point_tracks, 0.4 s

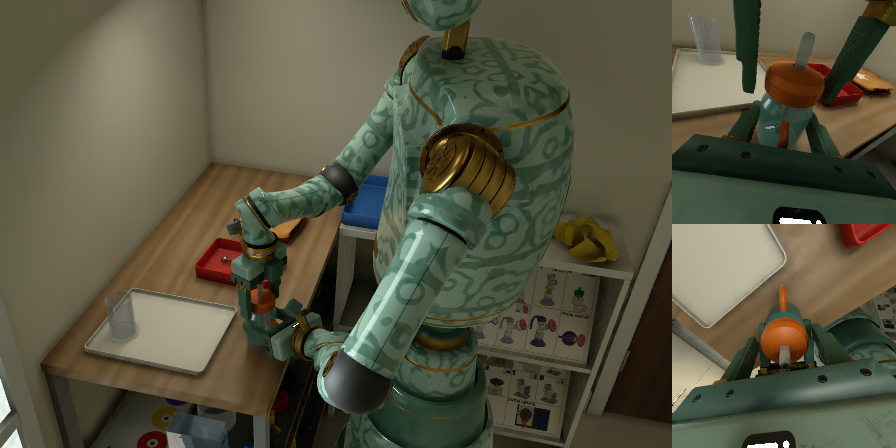R -151 155 1271, -5 85 53, 57 -41 71, 74. L -150 194 1293, -72 -19 67, 69 -36 63, 61. Base. Camera 909, 5 -84 -53
0: (258.7, 251.4, 1.207)
1: (243.3, 312.9, 1.238)
2: (274.6, 289.4, 1.305)
10: (301.5, 337.2, 1.213)
11: (276.0, 310.1, 1.319)
12: (245.7, 328.1, 1.268)
base: (0.000, 0.000, 0.000)

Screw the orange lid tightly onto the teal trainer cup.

0: (258.4, 250.2, 1.206)
1: (249.0, 314.2, 1.231)
2: (268.7, 286.2, 1.308)
10: (301.4, 337.4, 1.213)
11: (273.1, 312.0, 1.314)
12: (248.6, 326.6, 1.273)
